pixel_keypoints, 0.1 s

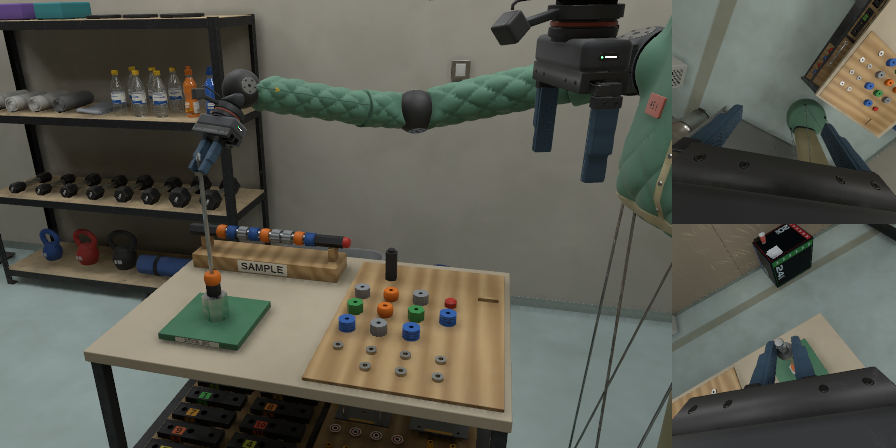R -296 -123 1214, -39 88 -27, -81 -20 54, 21. L 248 -75 604, 2 93 37, -7 -37 93, 110. Base. Camera 1503, -2 -93 -37

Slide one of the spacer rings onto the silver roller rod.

R390378515371447517361444513 L743221500702374500757420500
